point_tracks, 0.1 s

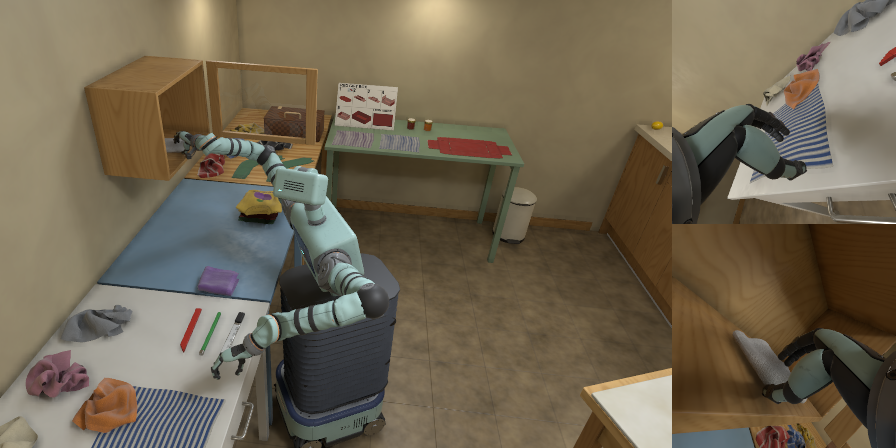R -649 -321 1980, -54 37 75, -53 -84 4, 40, tips 13 13 104, 17 66 105, 3 66 105. L -310 427 1365, -24 86 46, 91 4 40, 42, tips 13 -12 105, 18 -67 105, 4 -67 105. Base. Camera 1227, 5 -84 -54
0: (187.9, 130.8, 1.890)
1: (182.8, 151.8, 1.979)
2: (175.3, 139.7, 1.981)
3: (0.013, 0.013, 0.104)
4: (0.017, 0.066, 0.105)
5: (0.003, 0.066, 0.105)
10: (233.0, 340.8, 1.310)
11: (237.7, 370.9, 1.377)
12: (216.0, 372.7, 1.352)
13: (0.013, -0.012, 0.105)
14: (0.018, -0.067, 0.105)
15: (0.004, -0.067, 0.105)
base: (0.000, 0.000, 0.000)

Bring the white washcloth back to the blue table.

0: (187.2, 130.7, 1.893)
1: (182.1, 151.6, 1.982)
2: (174.6, 139.5, 1.984)
10: (233.1, 340.9, 1.309)
11: (237.8, 371.0, 1.377)
12: (216.0, 372.8, 1.352)
15: (0.003, -0.067, 0.105)
base: (0.000, 0.000, 0.001)
